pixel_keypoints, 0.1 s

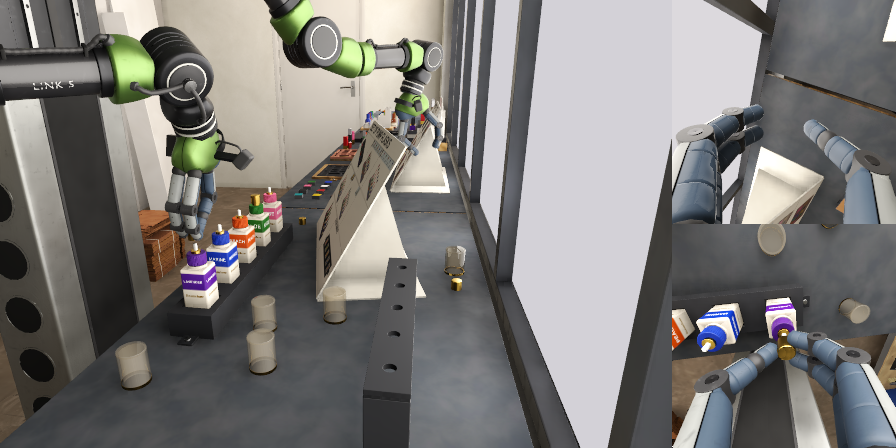R -213 5 684, -12 96 25, -17 23 -96, 8, tips 0 -13 145, 12 12 146, -12 11 146. L 243 -212 1243, 36 91 23, -93 34 12, 40, tips 0 29 146, 12 -28 147, -12 -28 147. Base. Camera 377, -2 -95 -32

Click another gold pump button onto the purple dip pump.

R359387489362503495356509507t500510496i500490495m500491496 L573320500576390501600376500t500500500i500500500m500500501 B500500500
